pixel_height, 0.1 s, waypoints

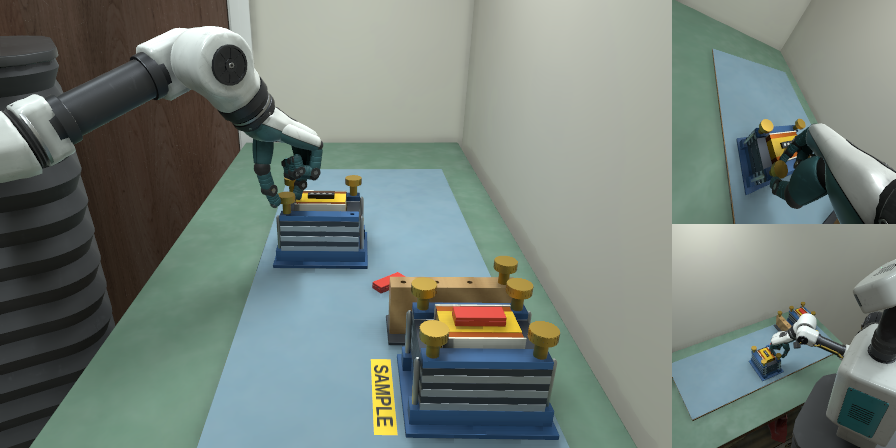R -73 277 715, 0 100 0, 73 0 68, 12, tips 16 27 124, 16 65 125, 7 45 70, -10 42 62, -21 40 56. Base. Camera 398, -1 41 91, 100 1 0

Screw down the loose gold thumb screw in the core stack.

R286193121499500500504t494498500i504503500m500500499r500500500l500500499 B500499500
